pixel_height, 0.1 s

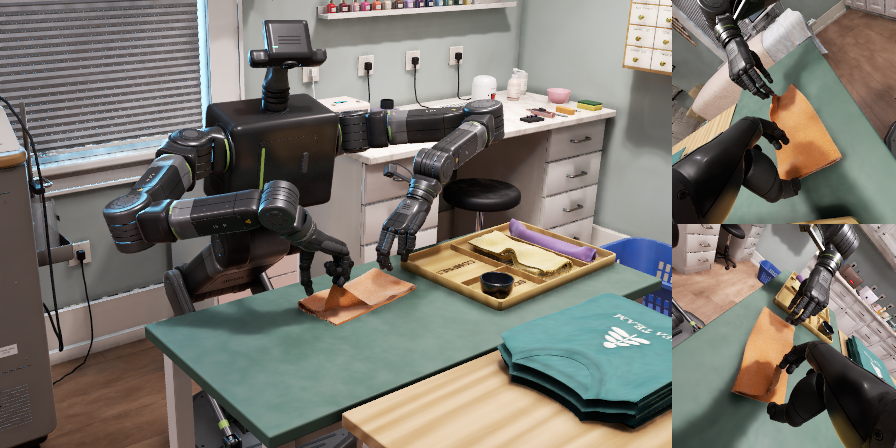R -17 668 1490, 3 100 3, 81 -4 59, 52, tips 15 13 124, 23 81 125, 6 80 125, -10 40 66, -21 39 60. L 136 679 1645, -3 100 -4, 62 5 78, 52, tips 15 -13 124, 24 -81 125, 6 -80 125, -10 -40 66, -22 -39 60. Base. Camera 738, 0 34 94, 100 -1 0

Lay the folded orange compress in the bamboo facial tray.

R323278077503481497501t500500500i500500500m500500500r500500500l500500500 L388257063499511502501t500500500i500500500m500500500r500501500l501500500 B500500500
